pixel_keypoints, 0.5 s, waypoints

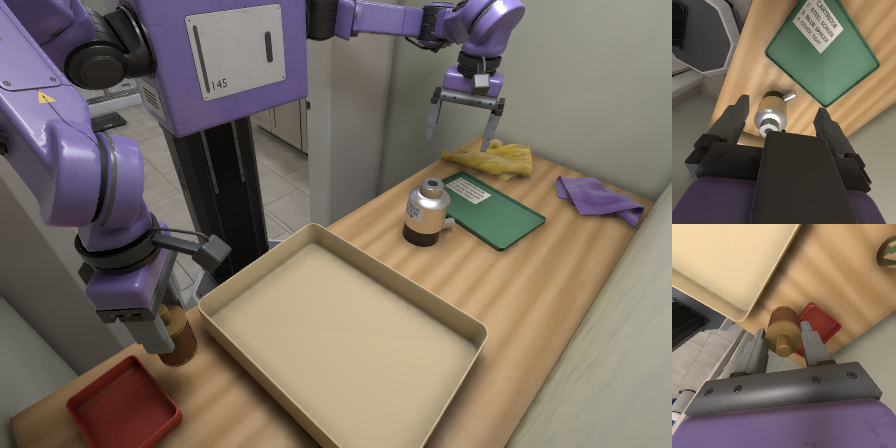R -207 120 429, -2 75 66, 9 66 -75, 46. L 237 -169 692, -3 75 66, 91 29 -29, 94. Camera 511, 2 -75 -66

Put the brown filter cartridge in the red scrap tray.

R211640442277694447251766459 L637275500
